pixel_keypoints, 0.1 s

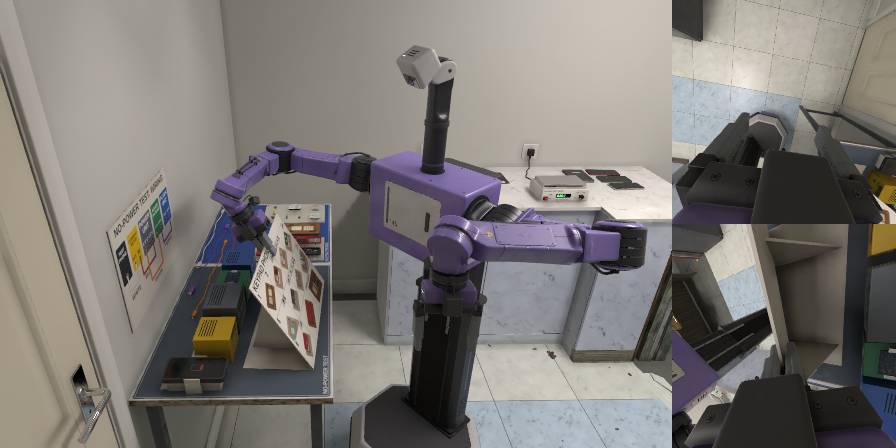R -190 81 1372, 50 78 38, -86 43 26, 10. L 211 229 930, 0 95 30, -100 0 -1, 94. Base. Camera 944, 0 -89 -46

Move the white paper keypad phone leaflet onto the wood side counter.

R410492500436538501430543499 L611589500 B500500500
